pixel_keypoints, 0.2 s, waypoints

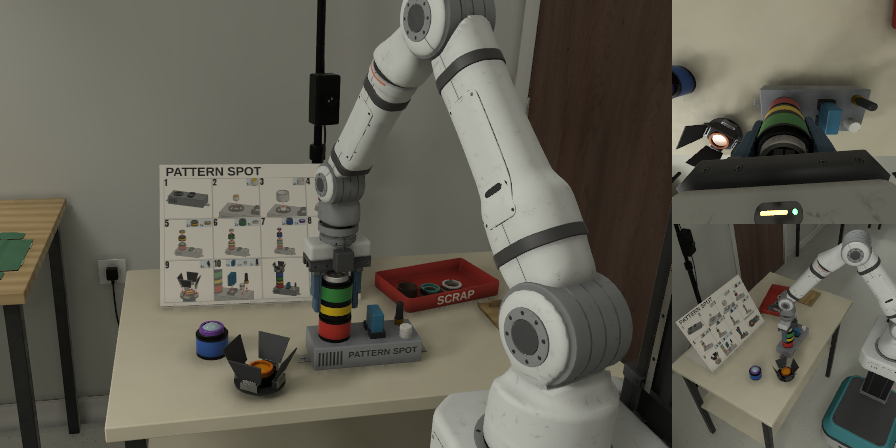R -2 140 1245, -4 94 34, 95 -7 30, 58. Base. Camera 666, 4 -94 -34

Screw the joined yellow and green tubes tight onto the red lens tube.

R501526500480621502517615499 B500500500
